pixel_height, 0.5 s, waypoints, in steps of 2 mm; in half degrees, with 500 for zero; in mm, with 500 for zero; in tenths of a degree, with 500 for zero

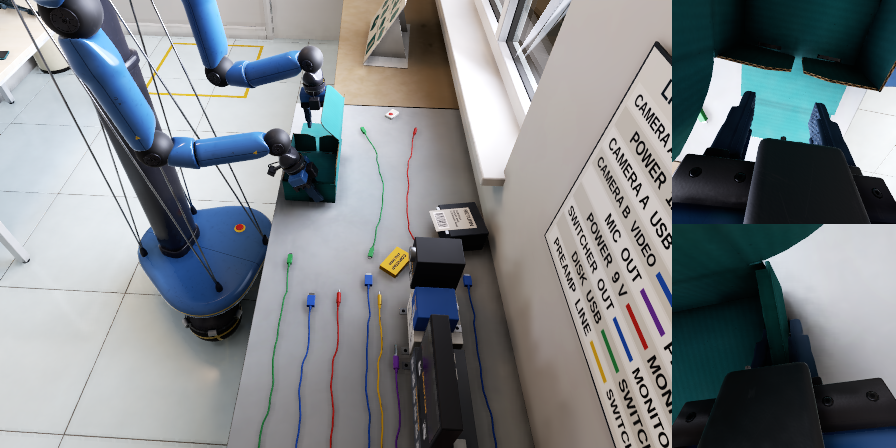R -46 953 947, 49 87 -4, -9 1 -100, 13. L -47 878 1212, 10 99 -1, -99 10 9, 56. Base. Camera 1720, 1 75 66, 100 -1 0

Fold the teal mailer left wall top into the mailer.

R317195382500500498490 L322112418471450513466 B500500500
